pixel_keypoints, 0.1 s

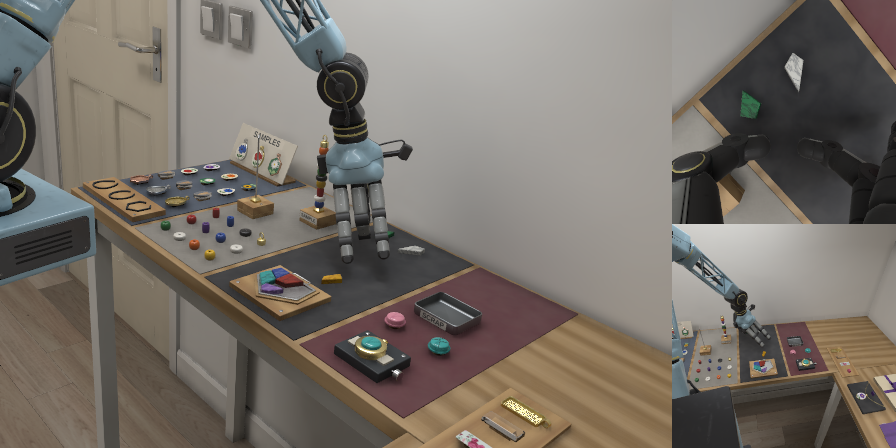R 53 10 1270, 15 90 41, -2 41 -91, 29, tips 0 -27 158, 30 125 157, 0 25 160, -30 125 156. Base. Camera 539, 9 -91 -39

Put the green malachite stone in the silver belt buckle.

R536412530540496523538509528t500500500i500500500m500499500r500500500 B500500500
